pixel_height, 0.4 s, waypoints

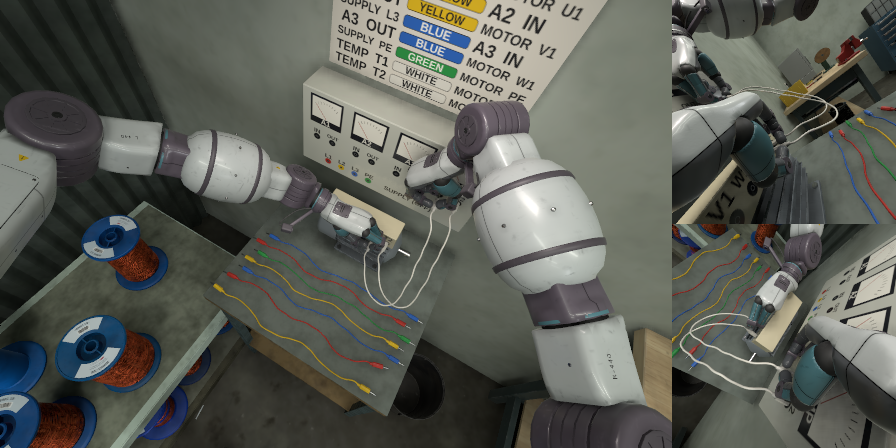R 273 587 428, 45 89 -5, -76 42 49, 0, tips 25 44 134, 27 70 136, 9 55 84. L 153 744 400, 57 81 -15, -72 58 37, 0, tips 25 -44 133, 28 -69 136, 9 -56 79. Base. Camera 879, 7 85 53, 100 -8 0

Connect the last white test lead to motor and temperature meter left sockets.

R434201296508495495500t500508496i502492495m500501496 L371243140506495497500t502484492i503515491m500500499 B500500500
